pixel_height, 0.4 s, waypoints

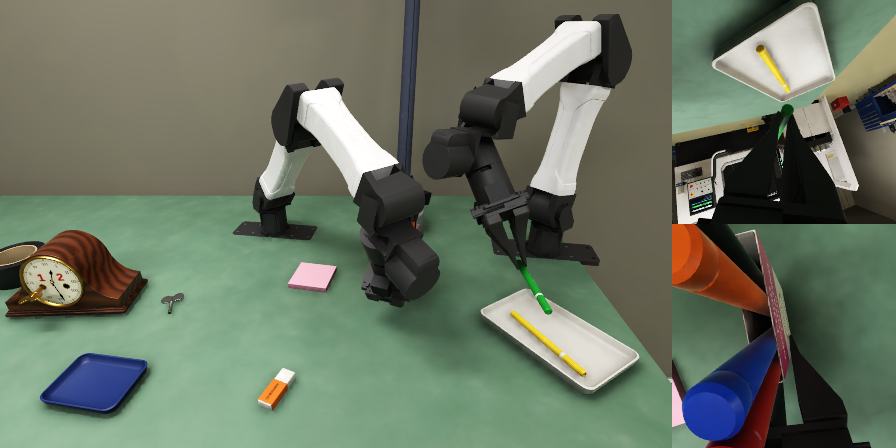R 106 424 622, 21 88 43, 89 1 -45, 11. L 271 362 543, 25 72 -65, 92 -39 -8, 9. Camera 464, -2 46 89, 100 5 0

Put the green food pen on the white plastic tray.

R404269039500500500498 L526281071503455518497
